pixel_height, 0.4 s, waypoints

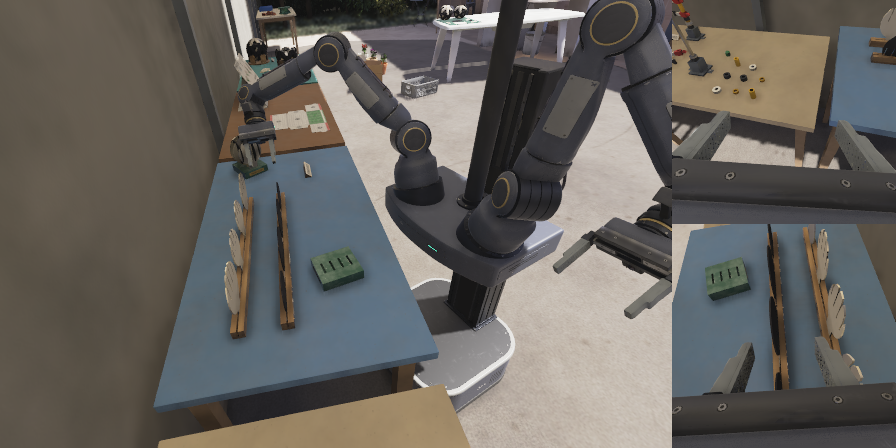R -270 475 963, 14 68 -72, -99 4 -15, 63. L 394 448 373, -79 47 -38, -37 13 92, 110. Base. Camera 694, -4 61 79, 100 7 0

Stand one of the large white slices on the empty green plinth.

R242159197508498506497 L592285247 B500500500
